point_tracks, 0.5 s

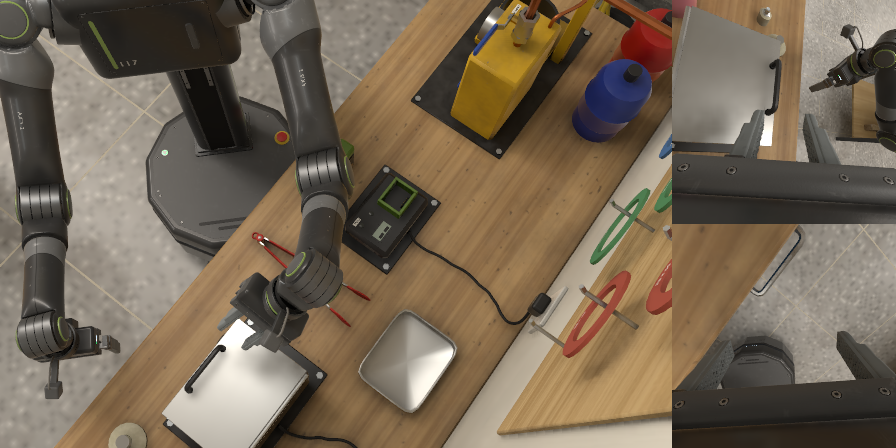R -490 250 1367, 0 31 95, -99 13 -4, 110. L -160 176 1135, -62 47 63, -73 -65 -23, 41. Camera 1418, 0 -31 -95
0: (61.2, 341.6, 1.253)
1: (117.4, 346.2, 1.370)
2: (50.4, 355.5, 1.364)
10: (278.3, 302.1, 1.060)
11: (221.8, 320.2, 1.128)
12: (250.3, 343.2, 1.142)

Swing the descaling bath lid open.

0: (67.8, 344.2, 1.284)
1: (122.2, 348.5, 1.401)
2: (56.7, 357.5, 1.395)
10: (280.0, 306.7, 1.091)
11: (225.0, 324.1, 1.159)
12: (252.7, 346.4, 1.173)
